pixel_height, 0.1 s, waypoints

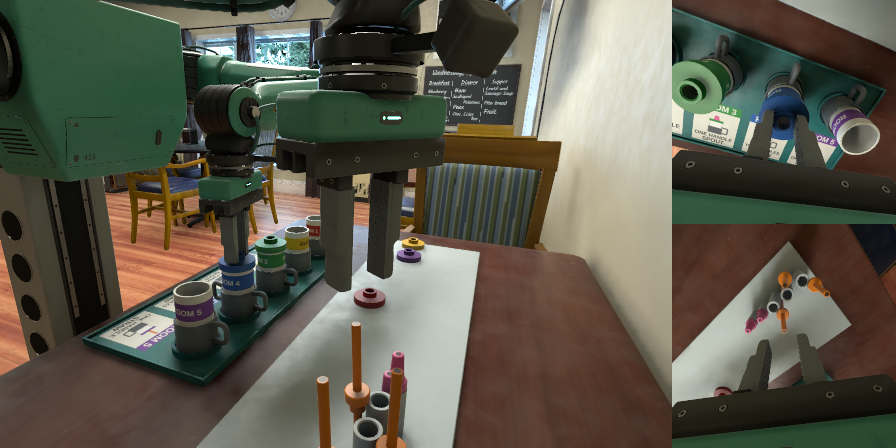R 20 109 261, 0 100 1, -81 1 -59, 29. L -150 211 553, 0 100 0, -23 0 -97, 23. Base. Camera 326, 1 28 96, 100 -2 0

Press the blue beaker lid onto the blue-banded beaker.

R359264217500500500500 L236256105500501500490 B500499500
